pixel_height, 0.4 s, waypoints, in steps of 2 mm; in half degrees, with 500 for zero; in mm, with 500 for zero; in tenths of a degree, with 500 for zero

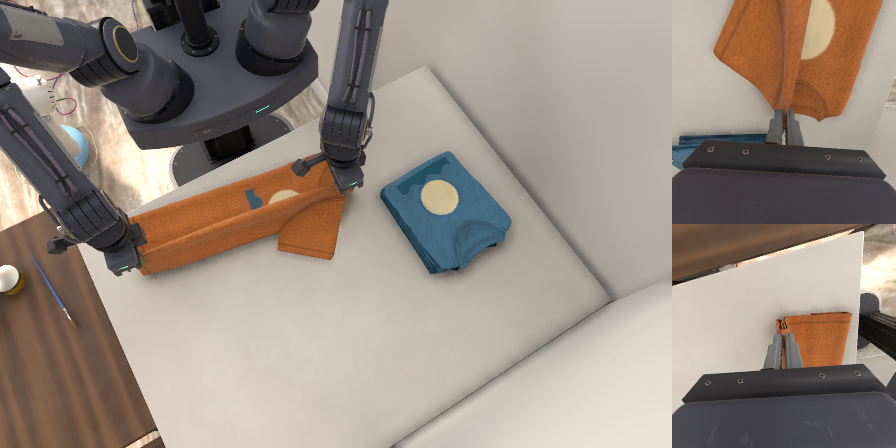R -374 979 310, 0 100 0, -38 0 92, 5. L 28 978 475, 0 100 0, -38 0 92, 4. Base. Camera 1880, 2 93 37, 100 -2 0

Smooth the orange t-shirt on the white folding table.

R126238467500500500502 L334164467500500500496 B500500500
